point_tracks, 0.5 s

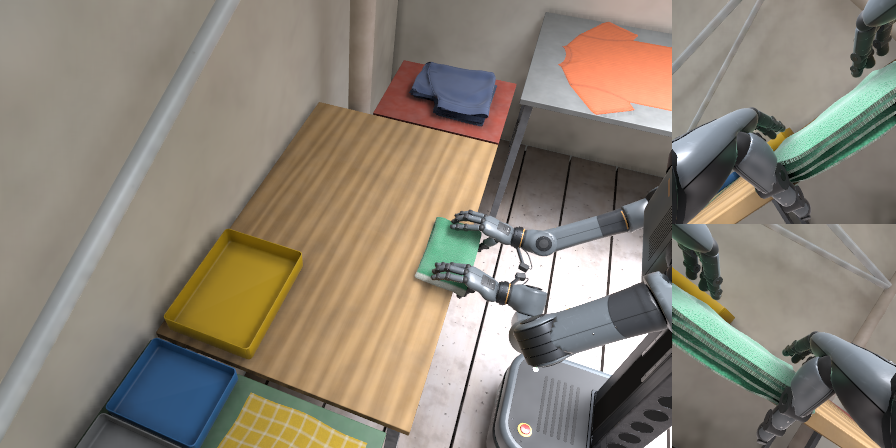R 394 40 1599, -68 22 69, -62 -69 -39, 96, tips 17 -13 122, 29 106 124, 6 107 125, -18 106 121. L 321 163 1486, -69 23 68, 62 68 40, 96, tips 16 13 122, 29 -106 123, 6 -107 125, -18 -107 121. Base. Camera 1234, 0 -66 -75
0: (500.2, 227.5, 1.516)
1: (474.3, 248.7, 1.622)
2: (454.5, 222.9, 1.577)
3: (0.017, -0.013, 0.122)
4: (0.029, 0.106, 0.124)
5: (0.006, 0.107, 0.125)
6: (-0.018, 0.106, 0.121)
10: (486.3, 273.6, 1.404)
11: (459.3, 293.6, 1.509)
12: (437.5, 267.5, 1.463)
13: (0.016, 0.013, 0.122)
14: (0.029, -0.106, 0.123)
15: (0.006, -0.107, 0.125)
16: (-0.018, -0.107, 0.121)
base: (0.000, 0.000, 0.000)

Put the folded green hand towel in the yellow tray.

0: (499.2, 226.5, 1.515)
1: (471.7, 245.6, 1.617)
2: (455.3, 224.4, 1.580)
3: (0.017, 0.002, 0.124)
4: (0.027, 0.091, 0.125)
5: (0.006, 0.092, 0.125)
6: (-0.016, 0.088, 0.121)
10: (487.1, 273.9, 1.403)
11: (457.7, 291.1, 1.504)
12: (440.2, 269.9, 1.466)
13: (0.016, -0.001, 0.124)
14: (0.028, -0.089, 0.125)
15: (0.006, -0.091, 0.125)
16: (-0.017, -0.092, 0.121)
